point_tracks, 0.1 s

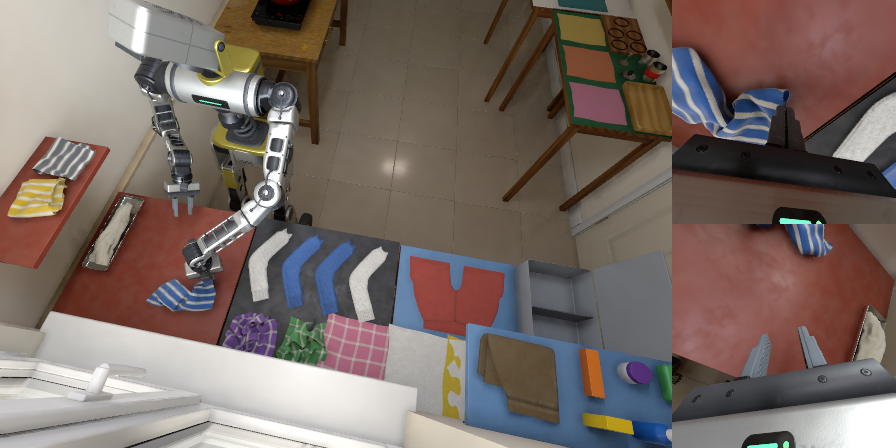R -579 -45 1233, -17 89 42, -75 15 -64, 39. L -449 189 1175, -10 46 88, 95 -23 23, 1. Base. Camera 1980, 2 -44 -90
0: (181.3, 181.1, 1.183)
1: (190.3, 210.1, 1.252)
2: (173.7, 212.1, 1.214)
10: (201.8, 263.6, 1.069)
11: (213.6, 274.5, 1.177)
12: (207.5, 276.1, 1.173)
base: (0.000, 0.000, 0.000)

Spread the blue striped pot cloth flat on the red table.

10: (200.8, 262.8, 1.062)
11: (211.9, 274.1, 1.170)
12: (206.1, 275.6, 1.165)
